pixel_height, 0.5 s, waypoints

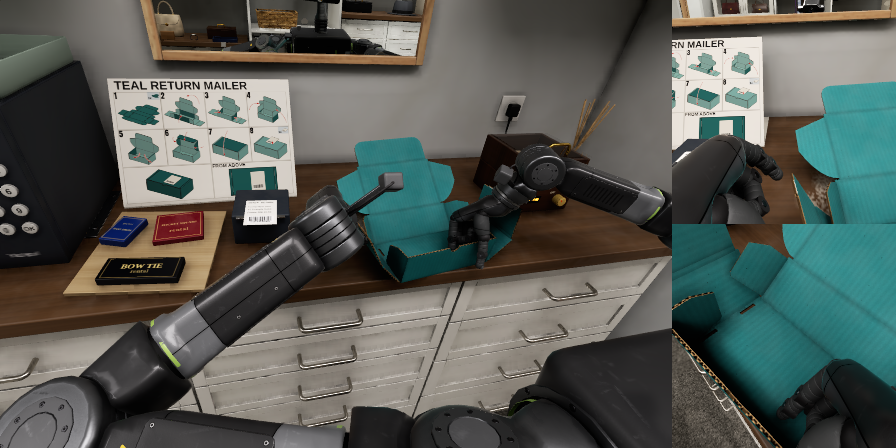R 293 457 550, -8 88 -46, -65 31 70, 35, tips 16 10 127, 16 75 129, 7 45 63, -10 43 56, -22 42 51. L 48 361 516, 43 76 49, 49 26 -84, 49, tips 15 -5 124, 15 -93 125, 6 -44 74, -10 -40 66, -21 -39 60. Base. Camera 485, 3 58 82, 100 -6 0

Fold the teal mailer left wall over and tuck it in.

R462260017497499498499t499502500i500506499m500500500r500500500l501500500 L385211135488487495501t503501500i500502500m500500500r500500500l500500500 B500500500
